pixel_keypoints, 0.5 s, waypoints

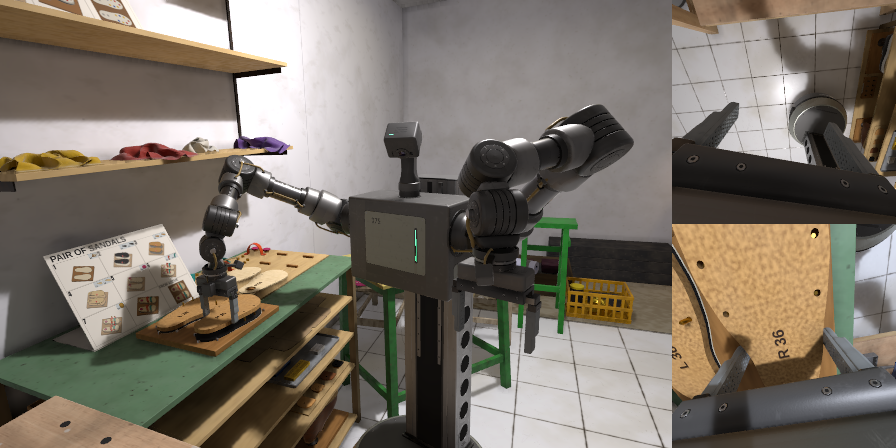R -338 268 1219, 5 97 22, 91 5 -41, 93. L 265 185 705, 5 97 22, -72 -12 68, 110. Base. Camera 568, -5 -97 -22

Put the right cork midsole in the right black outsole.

R381586503368639505402648501 L657560500
